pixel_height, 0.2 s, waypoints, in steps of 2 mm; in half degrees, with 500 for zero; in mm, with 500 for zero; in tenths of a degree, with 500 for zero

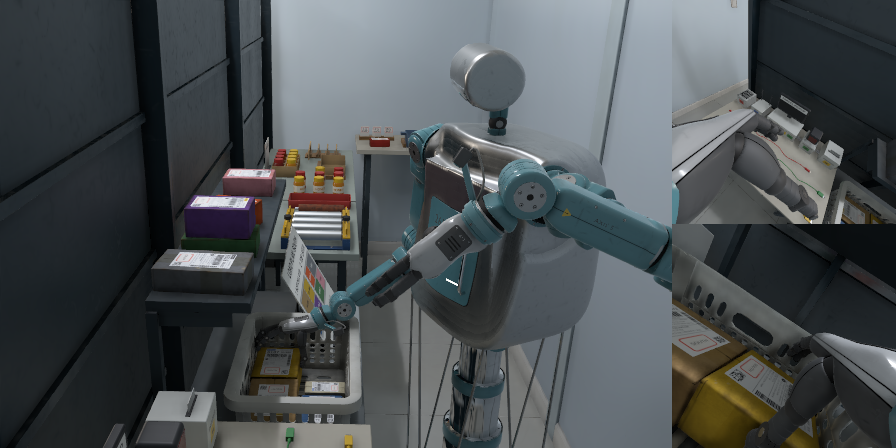R -136 956 1535, -40 89 -22, -91 -41 -2, 96, tips 18 -20 118, 21 112 119, 4 114 119. L 100 392 873, -42 62 66, 62 -34 71, 96, tips 15 12 123, 21 -106 124, 4 -106 125. Base. Camera 1751, 1 35 94, 100 -2 0

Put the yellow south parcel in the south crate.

R278355398500500501500t497507503i500499501m500500500 L397269679 B500500500
